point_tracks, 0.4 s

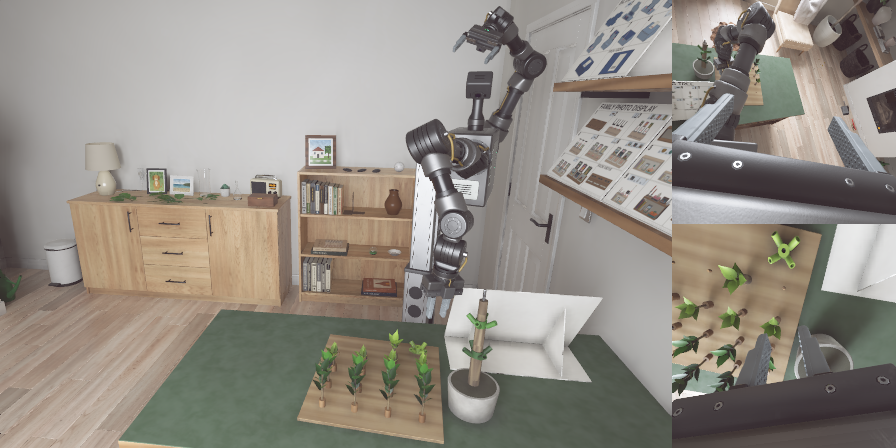R 293 260 1222, -9 91 40, 97 -2 24, 33. L 468 -589 1446, -61 72 -34, -79 -49 37, 110. Base. Camera 1627, 1 -96 -29
0: (443.0, 276.5, 1.174)
1: (426.9, 312.4, 1.216)
2: (443.3, 311.2, 1.229)
10: (487.0, 33.2, 1.487)
11: (453.5, 46.5, 1.470)
12: (487.6, 59.1, 1.422)
base: (0.000, 0.000, 0.000)

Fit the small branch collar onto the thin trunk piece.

0: (426.9, 291.3, 1.275)
1: (415.8, 327.3, 1.302)
2: (428.9, 323.4, 1.326)
10: (486.9, 33.2, 1.487)
11: (453.4, 46.5, 1.470)
12: (487.6, 59.1, 1.422)
